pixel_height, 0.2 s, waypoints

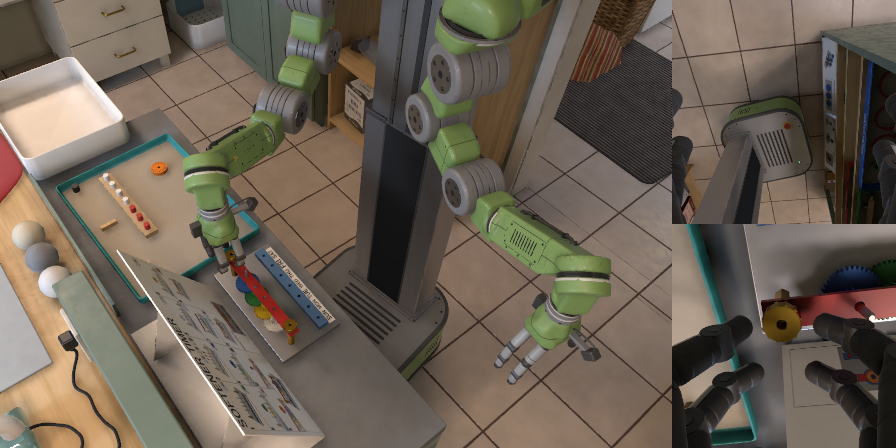R -214 1038 759, 0 100 0, 55 0 -83, 39, tips 18 -28 146, 18 27 147, -18 22 147, -18 -23 147. L 401 1010 526, 0 100 0, -86 0 -51, 126, tips 18 74 147, 18 -74 147, -18 -74 147, -18 74 147. Base. Camera 1135, 2 77 63, 100 -2 0

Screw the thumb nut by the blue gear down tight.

R225257096500443500494t500504500i500497500m500501500r500499500 L536351125500500500500 B499500500
